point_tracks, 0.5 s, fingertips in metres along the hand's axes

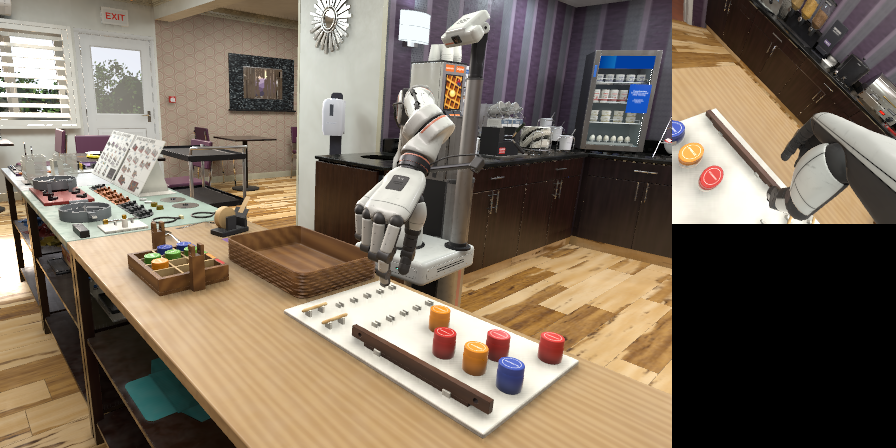R 112 89 865, -5 96 28, -58 20 -79, 32, tips 21 30 176, 22 103 178, 9 62 105, -14 57 94, -30 55 84. Base. Camera 1248, 3 -97 -25
0: (399.3, 208.7, 0.832)
1: (400.4, 266.3, 0.885)
2: (387.2, 273.9, 0.845)
3 thumb: (0.021, 0.030, 0.176)
4 index: (0.022, 0.103, 0.178)
5 middle: (0.009, 0.062, 0.105)
6 ring: (-0.014, 0.057, 0.094)
7 little: (-0.030, 0.055, 0.084)
base: (0.000, 0.000, 0.000)

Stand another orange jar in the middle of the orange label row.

0: (472.8, 237.8, 0.777)
1: (467.8, 296.8, 0.832)
2: (461.7, 307.9, 0.788)
3 thumb: (0.021, 0.029, 0.176)
5 middle: (0.009, 0.062, 0.106)
6 ring: (-0.014, 0.057, 0.093)
7 little: (-0.030, 0.056, 0.084)
